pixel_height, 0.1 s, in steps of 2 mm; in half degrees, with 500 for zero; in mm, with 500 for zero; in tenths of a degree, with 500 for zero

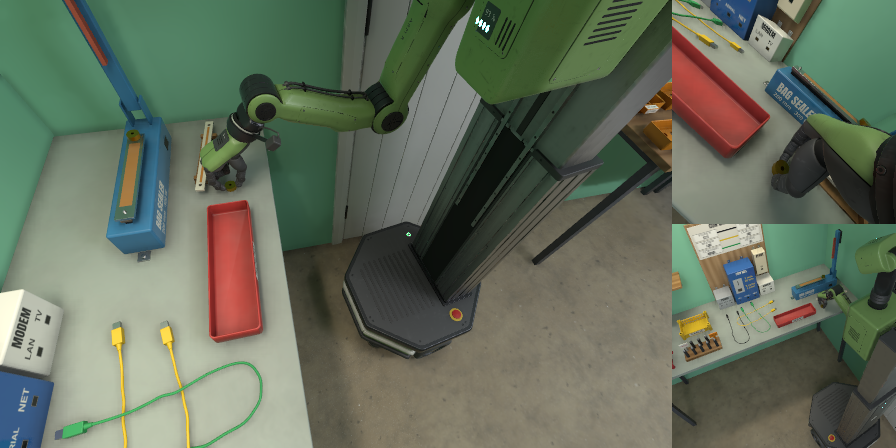R -219 582 481, -1 100 4, -93 0 -37, 10, tips 16 29 124, 16 64 125, 6 45 63, -10 43 56. Base. Camera 1419, 3 84 55, 100 -4 0

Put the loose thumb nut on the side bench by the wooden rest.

R229183419500500500499t500499500i500500500m500500500r500500500 B500500500
